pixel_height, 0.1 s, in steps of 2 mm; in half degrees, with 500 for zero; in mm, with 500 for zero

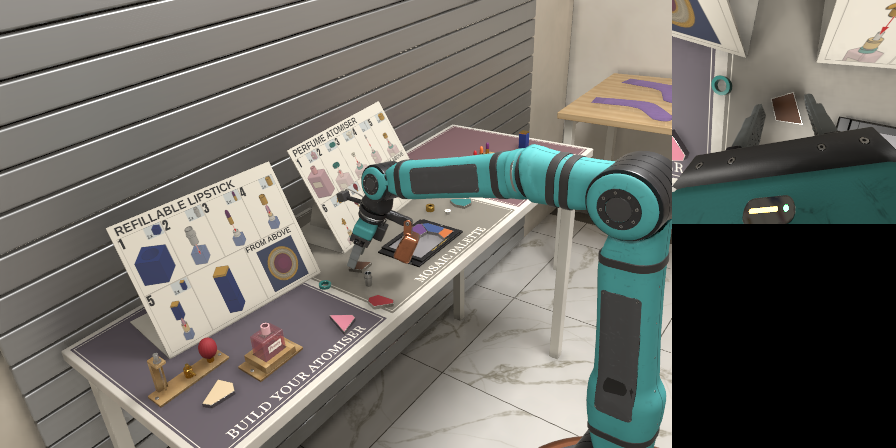R -28 786 1285, -36 93 12, 33 0 94, 56. Camera 1701, -5 47 88, 100 10 0

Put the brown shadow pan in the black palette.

R356259451500499500500
